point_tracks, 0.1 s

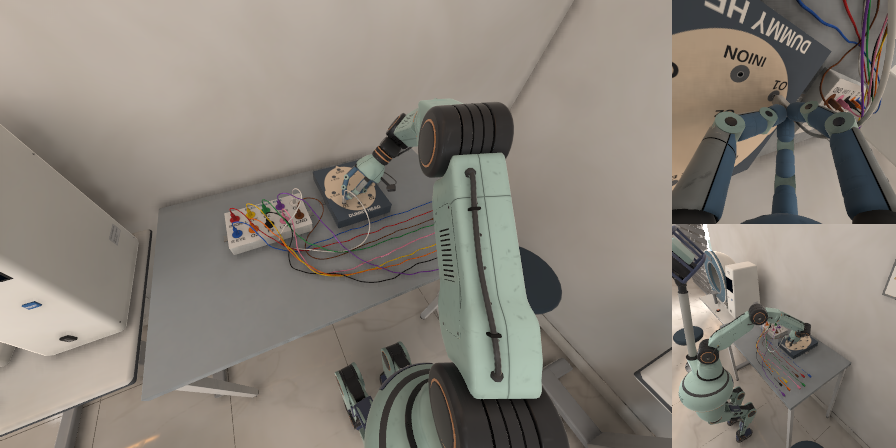R 42 -99 778, -60 66 45, -71 -18 -68, 2, tips 0 -6 145, 9 7 147, -8 7 147. Base. Head -22 52. Camera 629, 0 -62 -79
0: (371.5, 165.9, 0.723)
1: (349.7, 194.3, 0.785)
2: (345.2, 192.6, 0.770)
3: (0.000, -0.006, 0.145)
4: (0.009, 0.007, 0.147)
5: (-0.008, 0.007, 0.147)
base: (0.000, 0.000, 0.000)
head: (-0.382, 0.908)

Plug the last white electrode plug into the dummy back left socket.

0: (370.7, 168.6, 0.730)
1: (349.0, 196.6, 0.792)
2: (345.0, 195.1, 0.778)
3: (0.000, -0.003, 0.144)
4: (0.001, 0.001, 0.143)
5: (0.000, 0.001, 0.143)
